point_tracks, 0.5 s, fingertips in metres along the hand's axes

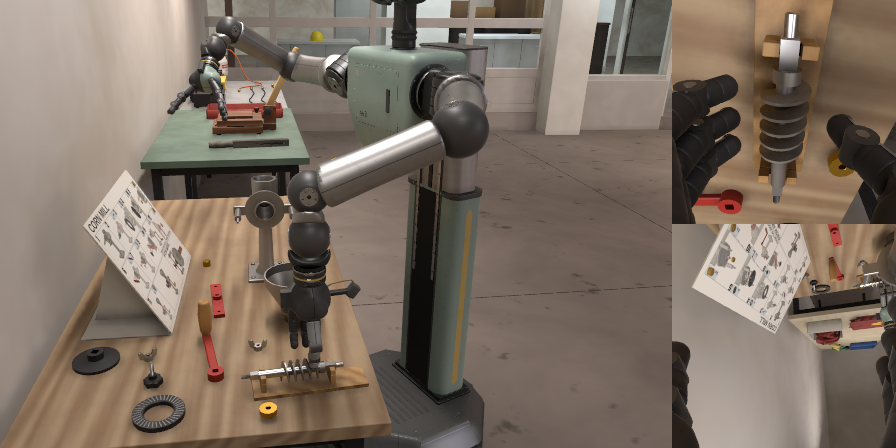R -391 -322 1663, -9 88 -46, 99 6 -9, 126, tips 0 -75 145, 23 74 147, 0 74 147, -23 74 147. L -50 239 1110, -1 93 36, 23 35 -91, 59, tips 0 39 145, 23 -38 147, 0 -37 147, -23 -38 147. Base. Camera 696, 1 -93 -36
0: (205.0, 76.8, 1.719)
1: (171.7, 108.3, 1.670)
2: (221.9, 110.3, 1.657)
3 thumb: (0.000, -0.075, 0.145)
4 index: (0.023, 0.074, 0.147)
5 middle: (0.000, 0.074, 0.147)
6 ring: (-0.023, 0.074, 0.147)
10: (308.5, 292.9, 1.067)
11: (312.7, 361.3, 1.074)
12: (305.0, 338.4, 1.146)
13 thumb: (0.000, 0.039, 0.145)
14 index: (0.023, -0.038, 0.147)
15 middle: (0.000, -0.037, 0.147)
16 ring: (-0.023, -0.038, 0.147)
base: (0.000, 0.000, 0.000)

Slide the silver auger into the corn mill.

0: (204.9, 76.8, 1.719)
1: (171.7, 108.3, 1.670)
2: (221.9, 110.3, 1.657)
10: (308.7, 310.3, 1.079)
11: (312.6, 377.0, 1.089)
12: (305.4, 354.9, 1.156)
13 thumb: (0.000, 0.036, 0.145)
14 index: (0.023, -0.035, 0.146)
15 middle: (0.000, -0.035, 0.147)
16 ring: (-0.023, -0.035, 0.147)
